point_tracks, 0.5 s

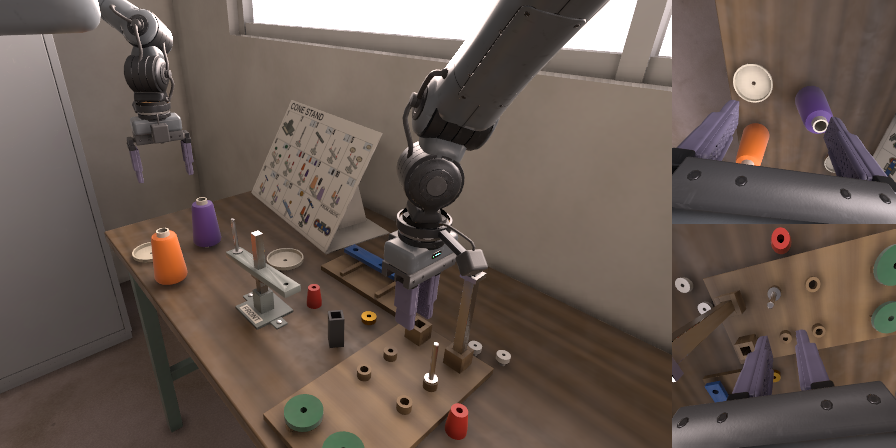R 112 126 620, 0 89 45, -77 29 -57, 28. L -379 -115 966, -1 89 46, 87 -22 44, 94. Base. Camera 528, 1 -89 -46
0: (421.2, 237.7, 0.566)
1: (424.4, 304.9, 0.634)
2: (401.9, 318.4, 0.606)
10: (154.2, 116.9, 0.911)
11: (190.1, 166.9, 0.991)
12: (136.5, 175.5, 0.940)
base: (0.000, 0.000, 0.000)

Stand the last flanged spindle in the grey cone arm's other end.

0: (448.1, 252.8, 0.548)
1: (447.9, 320.1, 0.616)
2: (425.8, 334.7, 0.589)
10: (154.2, 117.0, 0.911)
11: (190.2, 166.9, 0.991)
12: (136.6, 175.5, 0.940)
